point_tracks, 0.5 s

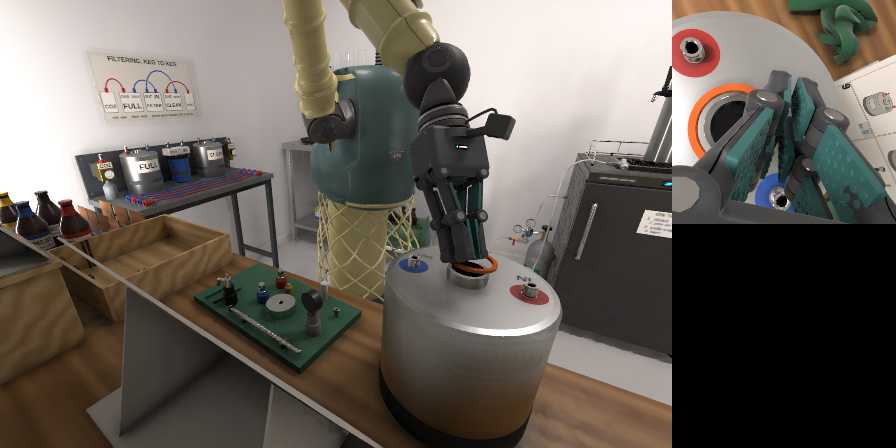R 153 28 370, 7 98 -20, -96 2 -27, 4. Camera 1219, -1 -93 -38
0: (446.3, 154.0, 0.394)
1: (469.1, 245.7, 0.373)
2: (452.0, 246.4, 0.367)

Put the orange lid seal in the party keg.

0: (449.3, 164.2, 0.400)
1: (466.1, 255.6, 0.377)
2: (452.5, 255.5, 0.371)
